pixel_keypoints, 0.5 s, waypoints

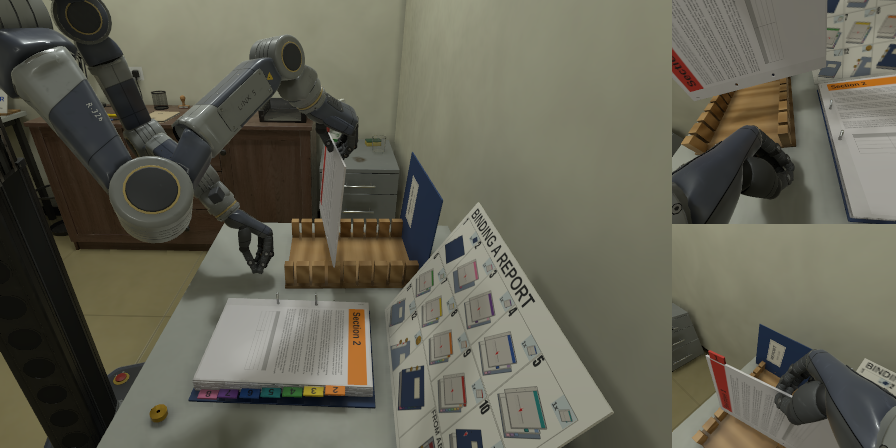R -5 -162 813, -9 60 79, 98 -9 19, 0, tips 15 42 123, 20 56 125, 5 55 124, -13 53 121, -27 54 109. L -179 99 885, 4 100 9, -93 7 -35, 0, tips 15 -42 124, 22 -51 126, 4 -49 125, -12 -51 122, -28 -53 109. Base. Camera 561, 1 -88 -48

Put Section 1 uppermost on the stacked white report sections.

R508329211493420249505419250t501519492i500486494m500496498r500498499l500499500 L418485499415565498427562500t501497500i500502499m500500500r500500500l500500500 B500500500
